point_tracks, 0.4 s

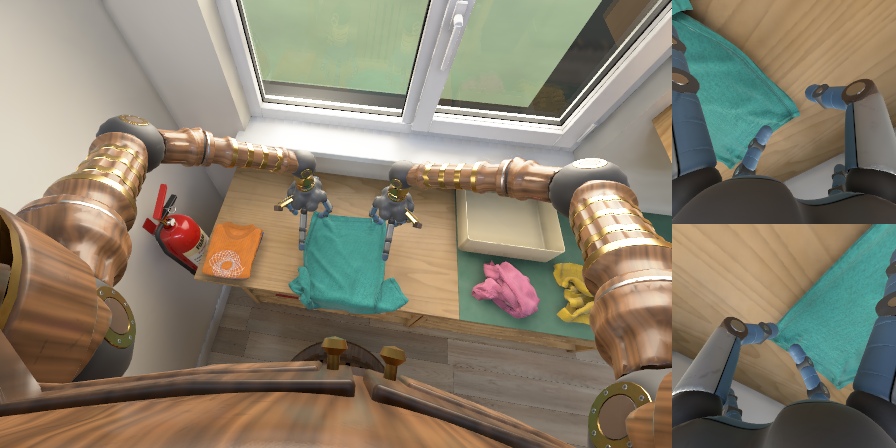R 190 -6 1098, 0 47 88, -99 -15 8, 30, tips 0 -25 179, 146 0 157, 0 25 179, -146 0 158. L -97 -40 1115, 0 47 88, -99 -12 7, 75, tips 0 54 179, 146 0 157, 0 -41 179, -146 0 157. Base. Camera 1895, 0 -47 -88
0: (392.5, 204.1, 0.992)
1: (393.8, 222.4, 1.096)
2: (380.2, 220.4, 1.100)
3: (0.000, -0.025, 0.179)
4: (0.146, 0.000, 0.157)
5: (0.000, 0.025, 0.179)
6: (-0.146, 0.000, 0.158)
10: (306.0, 194.3, 1.009)
11: (296.2, 210.8, 1.118)
12: (321.4, 213.9, 1.111)
13: (0.000, 0.054, 0.179)
14: (0.146, 0.000, 0.157)
15: (0.000, -0.041, 0.179)
16: (-0.146, 0.000, 0.157)
base: (0.000, 0.000, 0.000)

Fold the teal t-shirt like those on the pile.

0: (390.5, 199.9, 1.015)
1: (391.9, 218.0, 1.120)
2: (378.6, 216.2, 1.123)
10: (309.3, 191.0, 1.032)
11: (303.9, 207.9, 1.140)
12: (319.7, 209.7, 1.136)
13: (0.000, 0.032, 0.179)
14: (0.146, 0.000, 0.158)
15: (0.000, -0.028, 0.179)
